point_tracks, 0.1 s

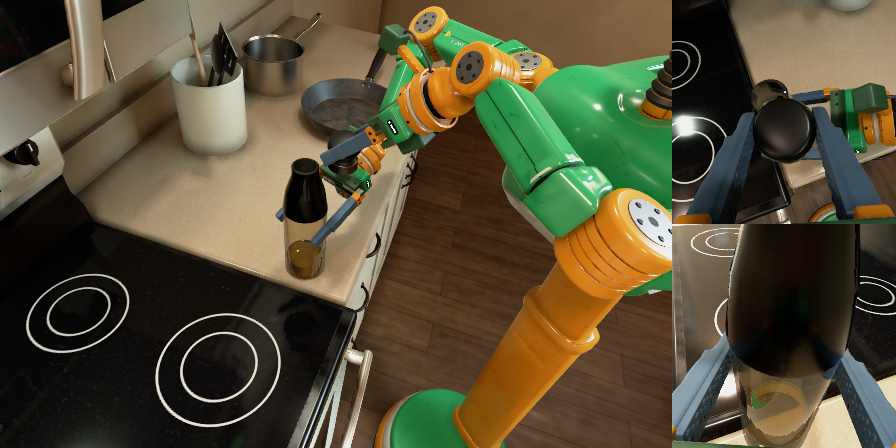R -59 3 743, -65 72 -25, -73 -50 46, 71. L 8 -106 625, -62 19 76, 57 -54 61, 44. Camera 680, 8 -70 -71
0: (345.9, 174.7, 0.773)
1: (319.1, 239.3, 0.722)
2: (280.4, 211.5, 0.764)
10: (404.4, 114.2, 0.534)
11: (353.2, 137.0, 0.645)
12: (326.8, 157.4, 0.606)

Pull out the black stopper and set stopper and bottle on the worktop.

0: (327.7, 165.7, 0.790)
1: (291.7, 224.0, 0.744)
2: (262.9, 198.3, 0.785)
10: (394.5, 142.8, 0.570)
11: (346.9, 160.1, 0.679)
12: (324.7, 177.3, 0.646)
